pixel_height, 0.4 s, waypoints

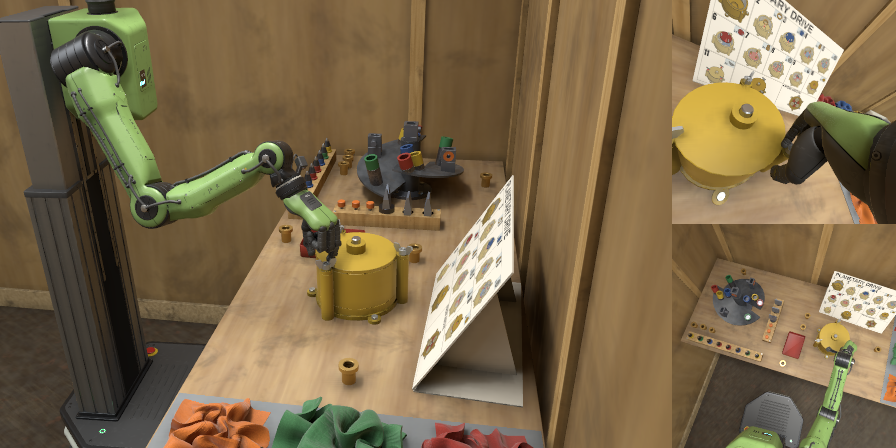R -44 642 1187, 0 100 0, 79 0 -61, 20, tips 15 20 124, 15 67 125, 7 43 74, -10 40 66. Base. Camera 782, -1 44 90, 100 2 0

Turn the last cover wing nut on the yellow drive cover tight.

R313259139500512500503t500500500i500506501m500500500r500500500 B500500501
